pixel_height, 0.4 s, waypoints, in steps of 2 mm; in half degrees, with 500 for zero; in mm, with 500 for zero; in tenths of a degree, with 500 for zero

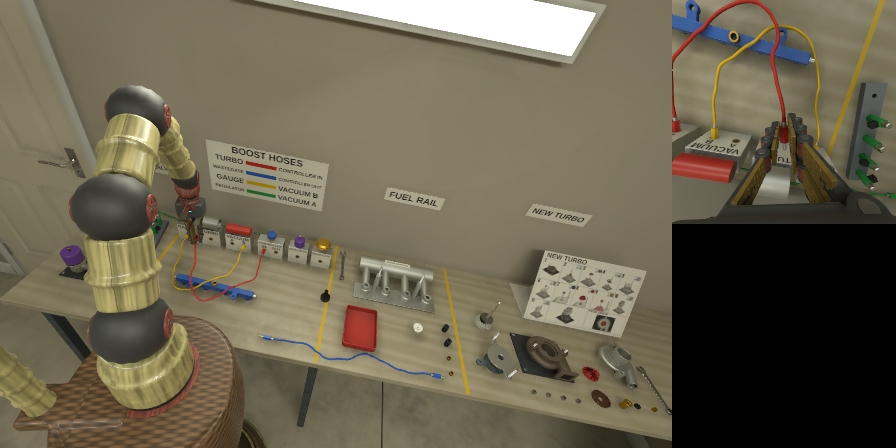R -412 887 876, -1 100 -1, -99 -1 -11, 12. Base. Camera 1867, 10 64 76, 99 -15 0

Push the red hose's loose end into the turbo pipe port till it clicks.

R203244455502525499488 B500500500
